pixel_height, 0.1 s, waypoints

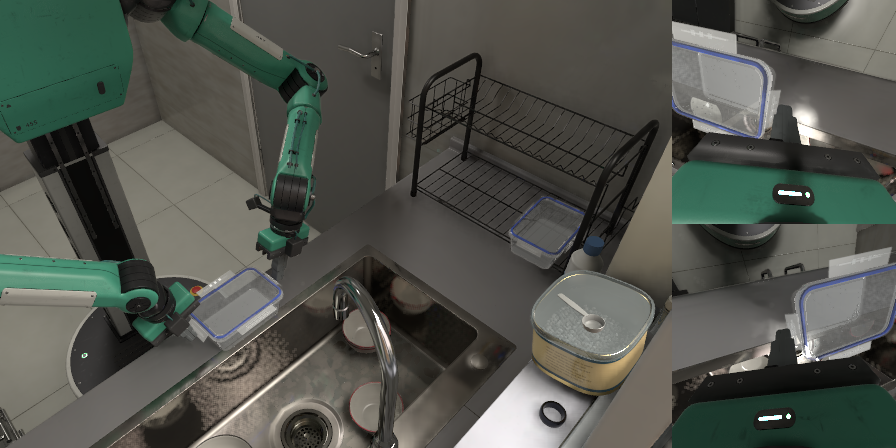R -315 898 643, 20 96 21, 68 -29 68, 0. L -150 906 808, -20 96 -19, 67 28 69, 0. Camera 963, -1 68 73, 100 2 0

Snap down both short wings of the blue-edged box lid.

R192334053500500500500 L275276052500500500500
